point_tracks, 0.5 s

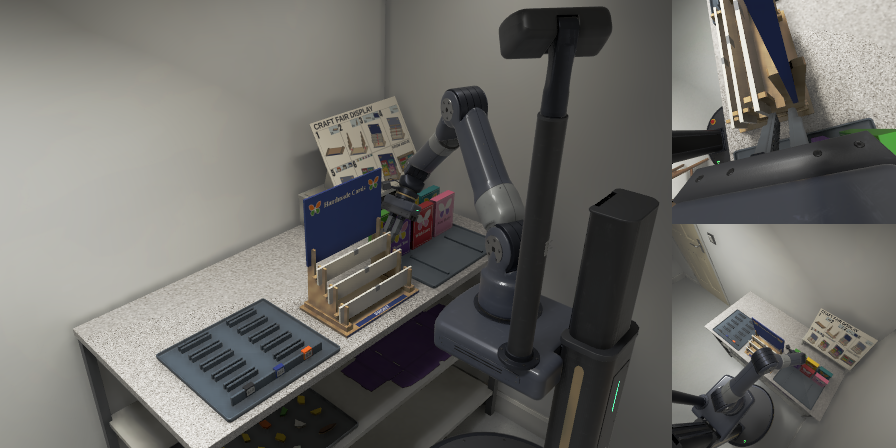R 156 40 1841, -40 92 1, -69 -31 65, 15. Base. Camera 1821, -2 -89 -46
0: (403.2, 199.4, 1.839)
1: (391.6, 238.3, 1.829)
2: (382.8, 234.5, 1.852)
base: (0.000, 0.000, 0.000)

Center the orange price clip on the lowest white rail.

0: (414.6, 196.0, 1.804)
1: (405.1, 236.4, 1.801)
2: (395.8, 232.6, 1.825)
